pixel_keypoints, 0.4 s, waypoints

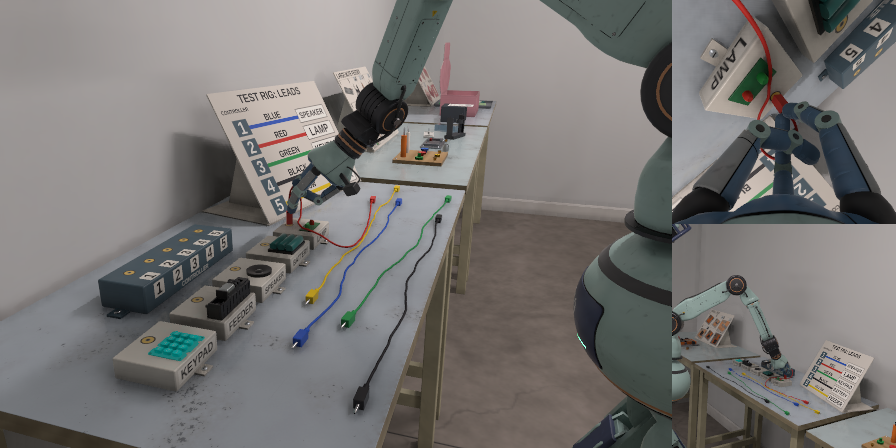R -80 -33 1046, -65 71 26, -76 -61 -22, 13, tips 0 28 101, 7 3 146, -7 2 146. Base. Camera 378, 0 -94 -33

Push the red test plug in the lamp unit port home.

R498416504463489503455479505t500500502i495499497m506500497 B500500500
